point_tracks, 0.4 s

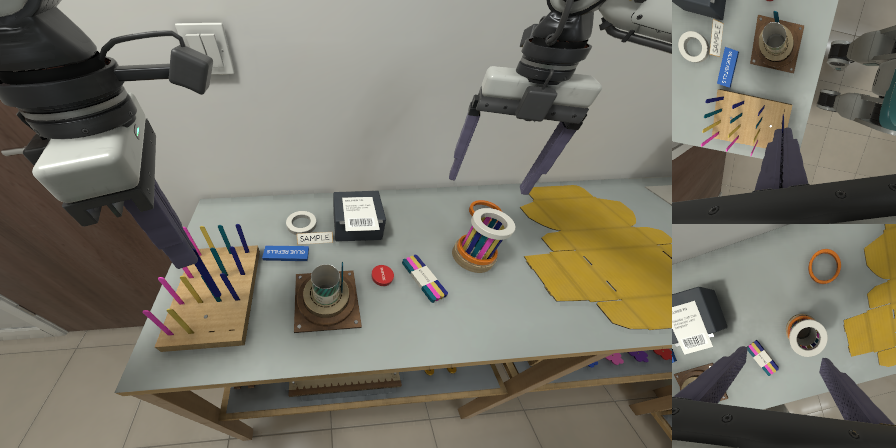R 273 -81 462, 0 70 71, 93 25 -25, 108. L -187 36 318, 0 70 72, 42 65 -63, 1. Base. Camera 1321, 0 -70 -72
0: (523.1, 108.7, 0.377)
1: (450.9, 170.0, 0.478)
2: (528.8, 185.0, 0.446)
10: (125.0, 169.8, 0.232)
11: (182.7, 259.0, 0.311)
12: (181.8, 246.7, 0.325)
base: (0.000, 0.000, 0.000)

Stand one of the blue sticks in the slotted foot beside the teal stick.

0: (523.2, 108.6, 0.377)
1: (451.0, 169.9, 0.478)
2: (528.8, 184.9, 0.446)
10: (247.2, 144.4, 0.236)
11: (275.8, 237.1, 0.318)
12: (265.6, 229.1, 0.327)
